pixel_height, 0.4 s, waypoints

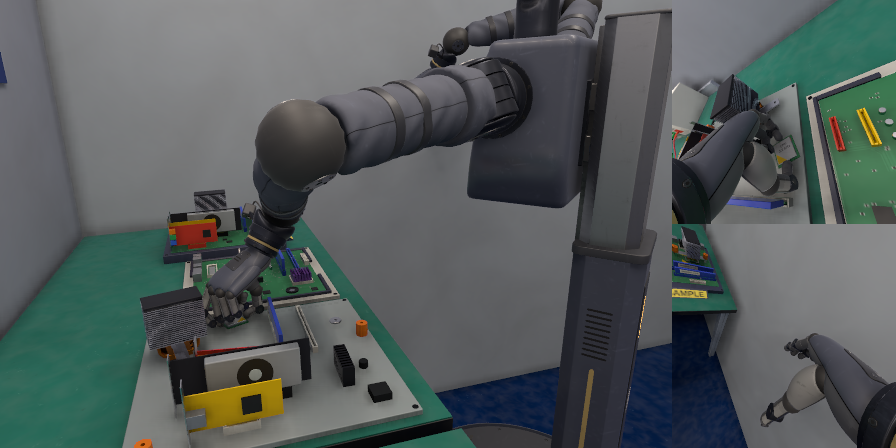R 239 95 1416, 0 100 0, -80 0 60, 96, tips 15 -12 123, 21 106 124, 4 106 125, -13 107 122, -28 104 102. L -188 390 723, 1 100 0, 81 -1 58, 21, tips 16 -22 107, 17 -71 108, 6 -44 67, -10 -40 60, -21 -39 54. Base. Camera 388, -1 29 96, 100 3 0

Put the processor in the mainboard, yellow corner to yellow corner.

R417114293500500500500 L233295031500506500485t500494498i501507498m500500496r500498497l500499498 B500500500
